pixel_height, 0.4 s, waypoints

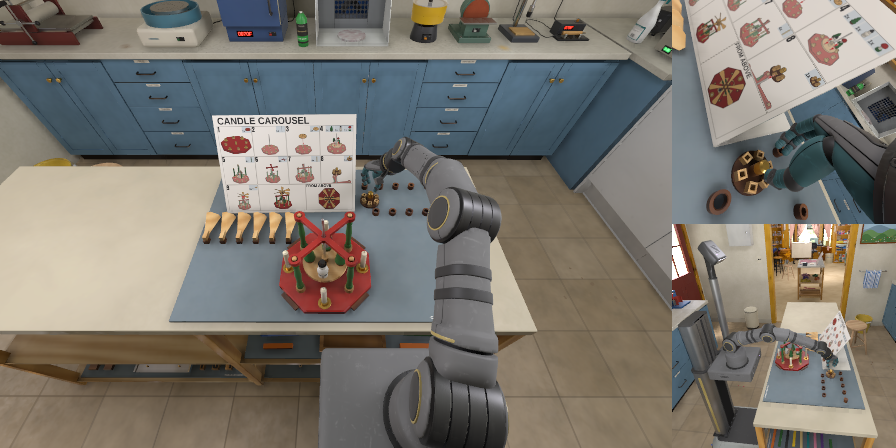R 114 634 660, 0 100 -1, -54 1 84, 29, tips 12 18 104, 20 60 105, 6 60 105. Base. Head 0 52. Camera 721, 0 78 62, 100 0 0

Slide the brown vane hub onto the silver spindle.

R370188069501496501500t500500500i500499500m500499500 B500500500 E500500
